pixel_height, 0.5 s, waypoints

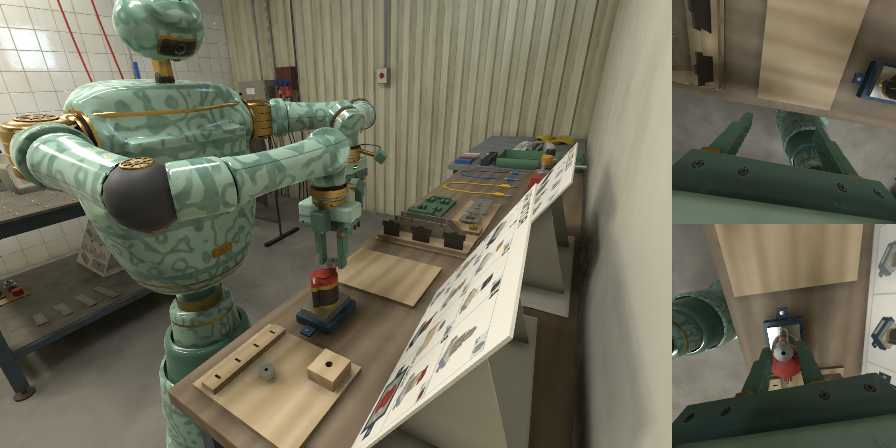R -23 318 590, -1 100 0, 88 0 -48, 33. L 18 284 793, 0 100 0, -60 0 -80, 84. Base. Camera 433, -2 38 93, 100 5 0

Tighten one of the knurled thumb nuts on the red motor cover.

R332258116501364500500 L348207149 B500500500
